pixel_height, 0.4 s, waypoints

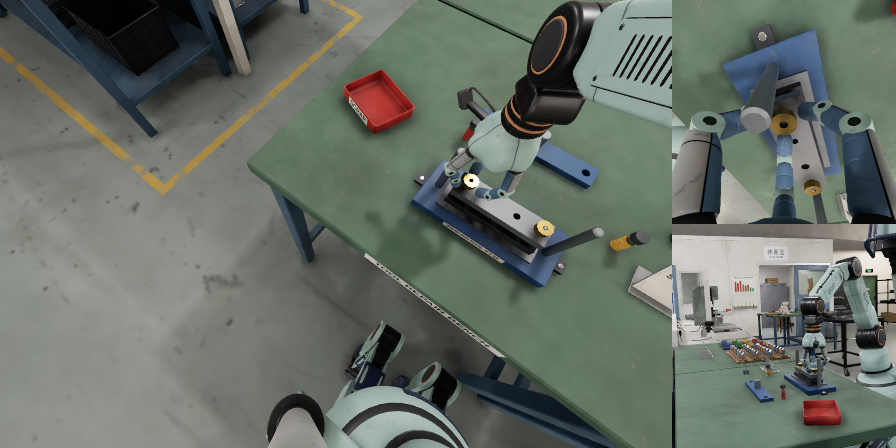R 244 449 258, 0 100 -1, 100 0 5, 34, tips 0 -25 146, 22 12 146, -21 13 146. Base. Camera 534, 0 93 36, 100 0 0

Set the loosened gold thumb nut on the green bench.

R471179085500500500492t500504500i496498500m503497500 B500500500
